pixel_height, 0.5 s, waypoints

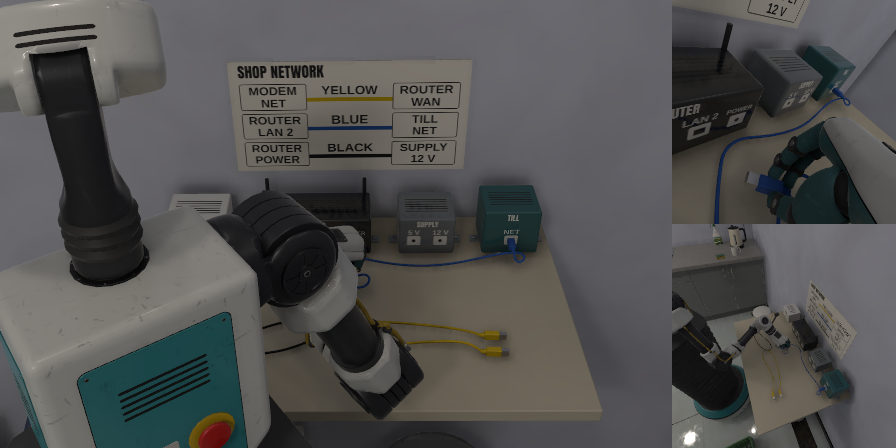R -10 937 1156, 3 96 27, 86 -16 48, 7, tips 15 36 124, 24 58 125, 7 57 124, -10 43 55, -22 42 50. Base. Camera 994, -1 59 81, 100 2 0

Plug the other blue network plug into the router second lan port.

R332265047538556510493t502517494i498490497m499492497r500500500l500500500 B500500500
